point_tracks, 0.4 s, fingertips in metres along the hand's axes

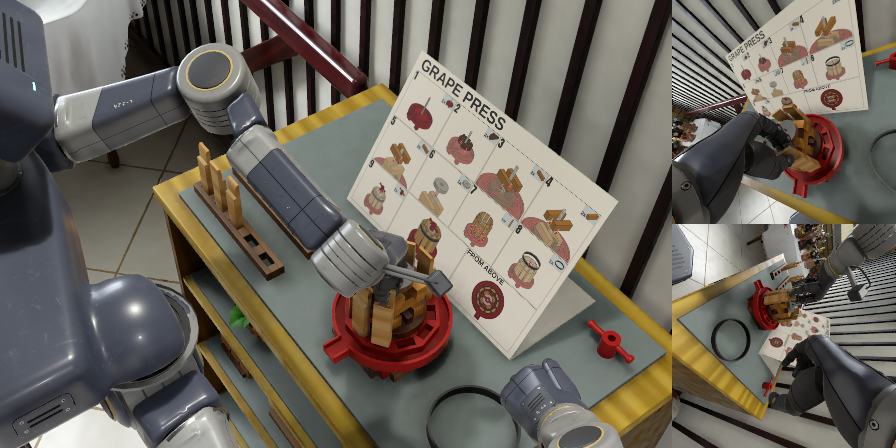R 253 228 1009, 46 29 84, -59 -60 54, 29, tips 15 16 125, 15 77 125, 6 43 74, -10 41 66, -21 39 60. L 69 96 1188, 1 65 76, -34 72 -61, 2, tips 16 -39 124, 24 -56 125, 7 -56 125, -10 -43 56, -22 -42 51. Base. Camera 1143, 0 -66 -75
0: (519.8, 403.3, 0.908)
1: (563.2, 429.9, 0.996)
2: (533.4, 400.2, 1.022)
3 thumb: (0.015, 0.016, 0.125)
4 index: (0.015, 0.077, 0.125)
5 middle: (0.006, 0.043, 0.074)
6 ring: (-0.010, 0.041, 0.066)
7 little: (-0.021, 0.039, 0.060)
10: (387.8, 236.8, 1.097)
11: (381.9, 297.6, 1.181)
12: (386.6, 285.7, 1.195)
13 thumb: (0.016, -0.039, 0.124)
14 index: (0.024, -0.056, 0.125)
15 middle: (0.007, -0.056, 0.125)
16 ring: (-0.010, -0.043, 0.056)
17 little: (-0.022, -0.042, 0.051)
base: (0.000, 0.000, 0.000)

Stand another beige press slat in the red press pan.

0: (519.7, 403.0, 0.909)
1: (563.3, 429.8, 0.996)
2: (533.3, 399.9, 1.022)
3 thumb: (0.015, 0.017, 0.125)
4 index: (0.015, 0.076, 0.125)
5 middle: (0.006, 0.044, 0.074)
6 ring: (-0.010, 0.041, 0.065)
7 little: (-0.021, 0.038, 0.060)
10: (386.7, 239.1, 1.098)
11: (381.5, 297.4, 1.185)
12: (386.0, 286.3, 1.197)
13 thumb: (0.019, -0.066, 0.112)
14 index: (0.021, -0.042, 0.119)
15 middle: (0.005, -0.044, 0.118)
16 ring: (-0.011, -0.043, 0.056)
